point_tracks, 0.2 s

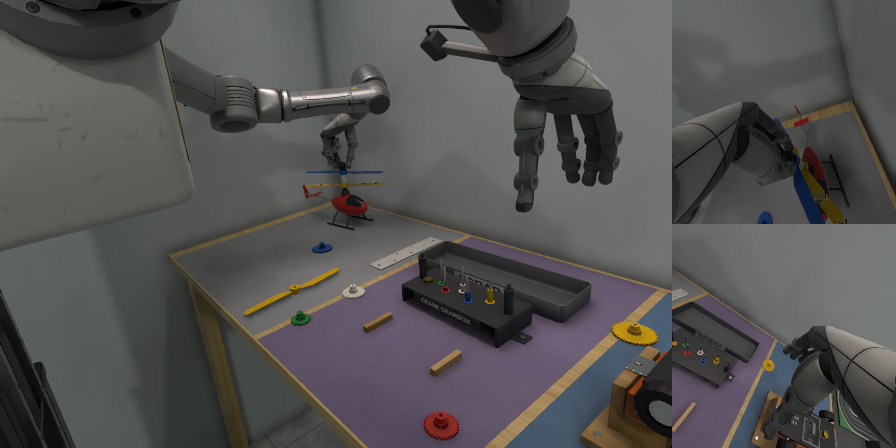R 242 -44 478, 12 93 34, 83 -28 49, 104, tips 9 -10 133, 25 112 135, 7 113 135, -11 113 131. L 18 -170 1186, 11 93 34, 86 8 -51, 15, tips 16 -33 134, 25 -64 135, 7 -66 135, -11 -47 60. Base. Camera 424, -12 -93 -34
0: (556.7, 71.7, 0.437)
1: (516.4, 198.1, 0.447)
2: (580.2, 172.0, 0.508)
3: (0.009, -0.010, 0.133)
4: (0.025, 0.112, 0.135)
5: (0.007, 0.113, 0.135)
6: (-0.011, 0.113, 0.131)
10: (336.6, 118.4, 1.145)
11: (346.9, 162.2, 1.177)
12: (335.9, 162.0, 1.195)
13: (0.016, -0.033, 0.134)
14: (0.025, -0.064, 0.135)
15: (0.007, -0.066, 0.135)
16: (-0.011, -0.047, 0.060)
base: (0.000, 0.000, 0.000)

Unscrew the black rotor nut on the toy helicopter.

0: (557.6, 72.0, 0.437)
1: (517.1, 198.3, 0.447)
2: (580.9, 172.3, 0.508)
10: (336.5, 118.3, 1.144)
11: (347.5, 162.2, 1.174)
12: (335.5, 161.8, 1.198)
13: (0.015, -0.030, 0.134)
14: (0.025, -0.068, 0.135)
15: (0.007, -0.070, 0.135)
16: (-0.011, -0.046, 0.062)
